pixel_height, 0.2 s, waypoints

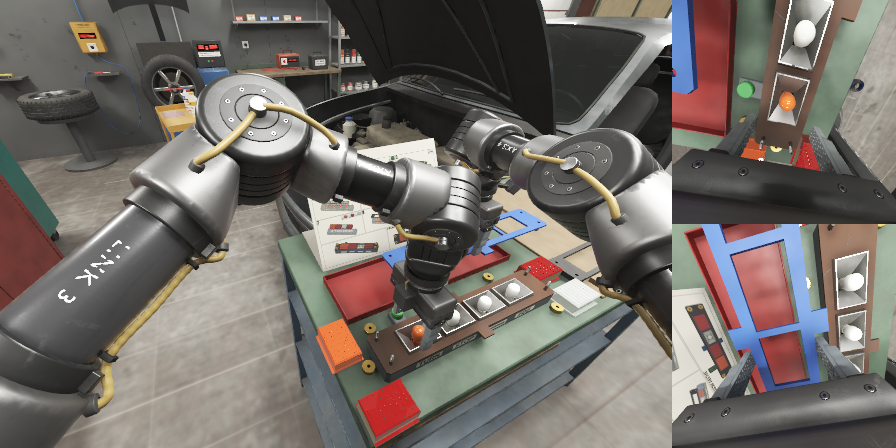R 304 432 533, 0 100 0, 41 0 -91, 83. L 143 466 319, 0 100 -1, 41 0 -91, 74. Base. Camera 557, 0 59 81, 100 0 0

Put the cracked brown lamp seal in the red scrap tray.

R460237125500500500490 L412323089500500500500 B500500500
